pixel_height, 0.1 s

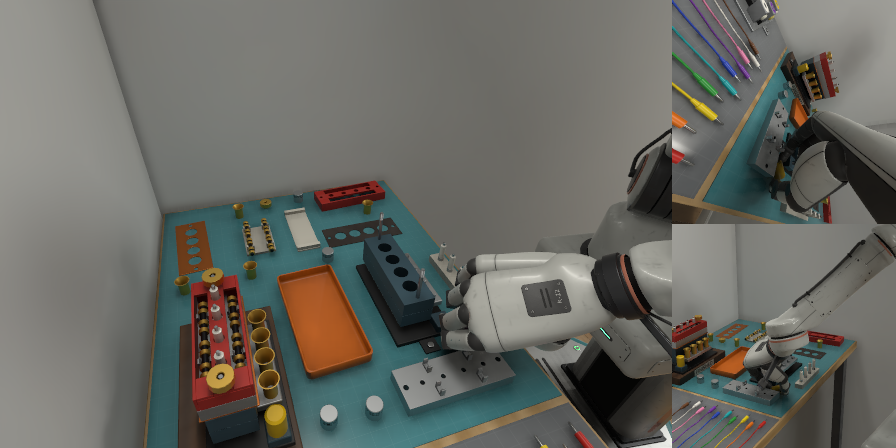R 198 440 338, -5 85 52, -100 0 -10, 19, tips 21 38 176, 25 94 178, 7 62 105, -14 57 94, -30 56 85. Base. Camera 462, 1 59 81, 100 -1 0

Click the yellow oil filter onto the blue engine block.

R472334021500500500499t500501499i500501500m500500500r500500500l500500500 B500500500
